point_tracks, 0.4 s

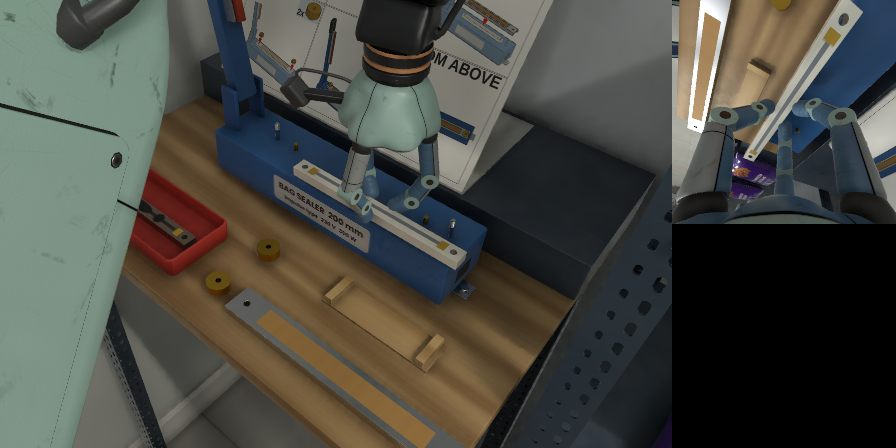R 44 -25 615, -5 74 67, 65 -49 59, 22, tips 0 -20 147, 16 10 146, -15 10 146. Base. Camera 517, 4 -72 -70
0: (390.3, 98.9, 0.534)
1: (364.3, 209.1, 0.603)
2: (388.8, 190.2, 0.628)
3: (0.000, -0.020, 0.147)
4: (0.016, 0.010, 0.146)
5: (-0.015, 0.010, 0.146)
base: (0.000, 0.000, 0.000)

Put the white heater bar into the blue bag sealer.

0: (372.1, 59.2, 0.586)
1: (354.0, 161.7, 0.659)
2: (369.2, 151.3, 0.676)
3: (0.000, -0.016, 0.145)
4: (0.014, 0.008, 0.144)
5: (-0.013, 0.007, 0.145)
